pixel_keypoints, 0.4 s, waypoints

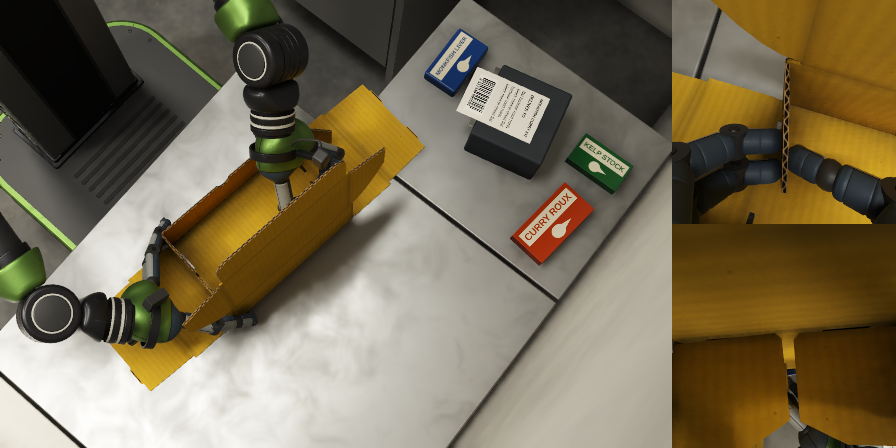R -178 71 1243, 60 -41 68, -69 -70 18, 126, tips 0 -87 138, 12 88 137, -12 95 133. L -16 -43 1267, 48 52 70, -58 79 -20, 1, tips 0 9 129, 12 -9 130, -12 -8 130. Base. Camera 2030, 1 -25 -97

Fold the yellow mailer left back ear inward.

R311633501409629501341519501t500502501i500495504m500499501 L444366490480457489496423492t500514500i500486500m500486500 B500501500
